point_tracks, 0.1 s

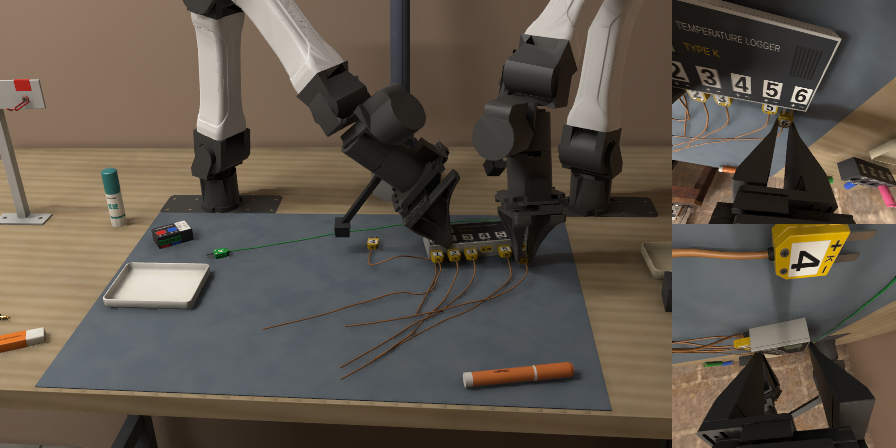R 152 11 1165, 80 52 31, -4 -46 89, 59. L 259 40 1112, 7 98 17, 100 -7 1, 15. Camera 585, -6 -89 -46
0: (375.1, 186.3, 1.129)
1: (444.4, 243.9, 1.130)
2: (435.9, 218.0, 1.201)
10: (519.8, 165.3, 1.093)
11: (535.1, 250.9, 1.113)
12: (510.1, 252.7, 1.112)

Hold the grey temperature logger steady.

0: (374.8, 186.5, 1.129)
1: (443.7, 242.1, 1.135)
2: (436.3, 219.5, 1.196)
10: (519.9, 165.3, 1.092)
11: (531.6, 251.1, 1.112)
12: (513.8, 252.5, 1.112)
